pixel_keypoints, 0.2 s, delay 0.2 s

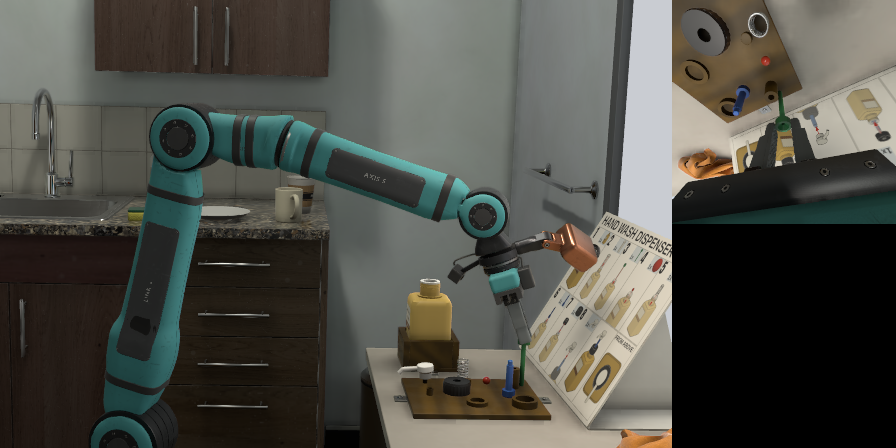R 328 192 1699, 32 94 7, 21 -15 97, 20. Camera 549, 3 -99 -16

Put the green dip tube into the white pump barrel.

R659496498680596502681589497
